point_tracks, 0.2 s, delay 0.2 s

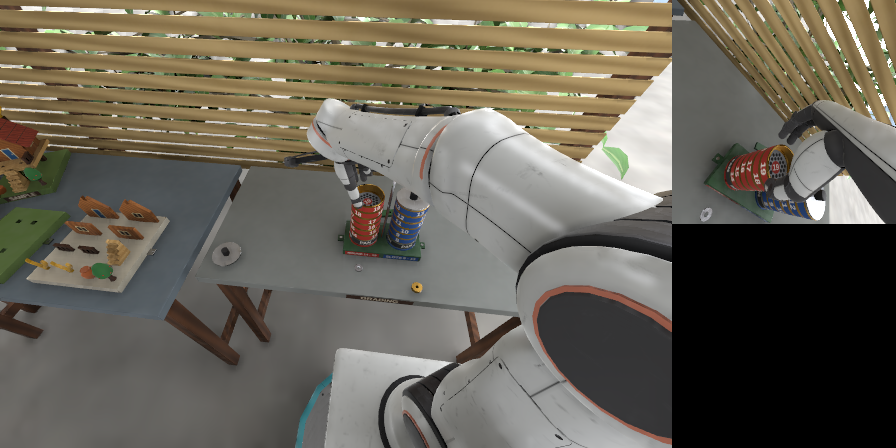R 62 -98 725, 27 63 73, 8 -77 63, 80, tips 21 15 177, 34 117 178, 9 116 178, -14 57 94, -30 55 85. Base. Camera 736, 0 -63 -77
0: (347.2, 151.3, 0.637)
1: (356.8, 200.3, 0.693)
2: (357.9, 175.3, 0.756)
3: (0.021, 0.015, 0.177)
4: (0.034, 0.117, 0.178)
5: (0.009, 0.116, 0.178)
6: (-0.014, 0.057, 0.094)
7: (-0.030, 0.055, 0.085)
base: (0.000, 0.000, 0.000)

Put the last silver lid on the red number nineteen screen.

0: (310.6, 161.8, 0.651)
1: (323.0, 204.6, 0.719)
2: (323.7, 187.1, 0.763)
3: (0.021, 0.030, 0.177)
4: (0.034, 0.098, 0.178)
5: (0.009, 0.098, 0.178)
